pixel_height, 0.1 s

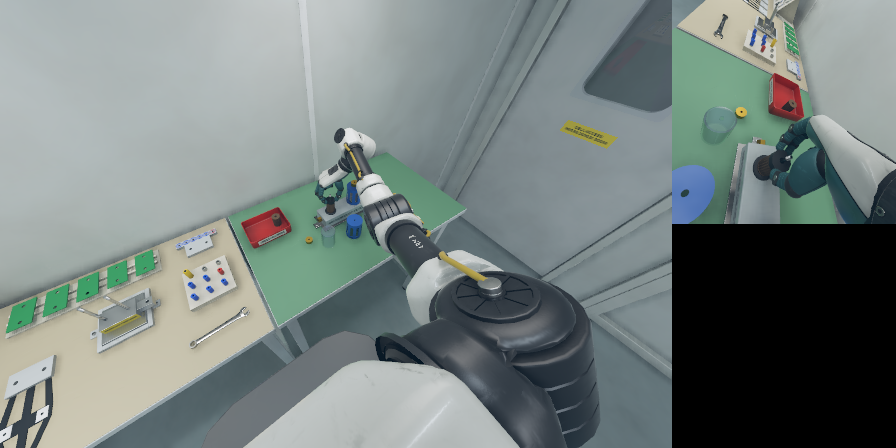R -21 584 607, 0 100 0, -99 0 -16, 27, tips 16 26 124, 24 67 125, 6 68 125, -10 43 56, -22 42 51. Base. Head -34 50. Camera 701, 0 77 64, 100 0 0

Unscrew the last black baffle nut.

R329198117500524500506t499498500i499504500m500505500r500500500l501499500 B500500500
